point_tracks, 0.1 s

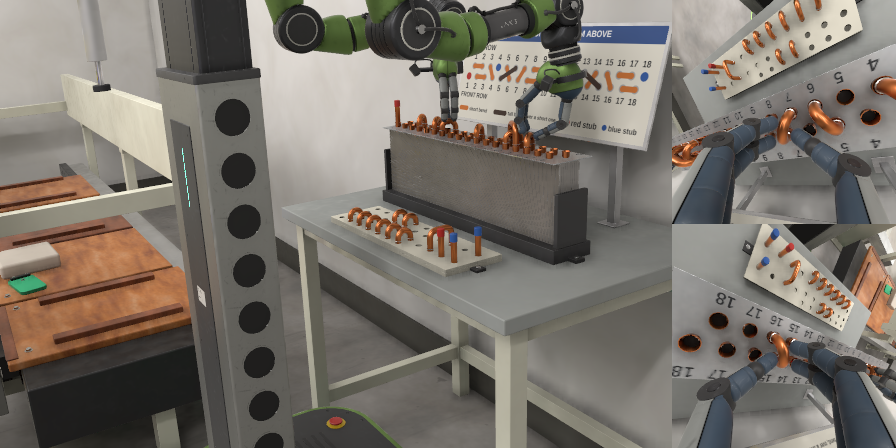R 397 -191 1460, -34 79 52, -78 -54 31, 13, tips 0 -16 145, 12 15 146, -12 15 146. L 264 -254 1700, 5 100 -7, 3 7 100, 14, tips 0 16 145, 12 -15 147, -12 -15 146. Base. Camera 522, -7 -95 -29
0: (561.0, 75.6, 1.398)
1: (538.6, 132.6, 1.455)
2: (524.3, 124.4, 1.465)
3: (0.000, -0.016, 0.145)
4: (0.012, 0.015, 0.146)
5: (-0.012, 0.015, 0.146)
10: (443.9, 65.2, 1.709)
11: (446.2, 116.7, 1.717)
12: (448.1, 113.5, 1.683)
13: (0.000, 0.016, 0.145)
14: (0.012, -0.015, 0.147)
15: (-0.012, -0.015, 0.146)
base: (0.000, 0.000, 0.000)

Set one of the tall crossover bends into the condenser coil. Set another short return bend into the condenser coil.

0: (550.0, 58.4, 1.388)
1: (528.5, 116.7, 1.445)
2: (513.3, 107.8, 1.457)
4: (0.012, 0.017, 0.146)
5: (-0.012, 0.017, 0.146)
10: (438.2, 51.4, 1.695)
11: (440.7, 103.4, 1.705)
12: (442.8, 99.7, 1.668)
13: (0.000, 0.017, 0.145)
14: (0.012, -0.017, 0.147)
15: (-0.012, -0.016, 0.146)
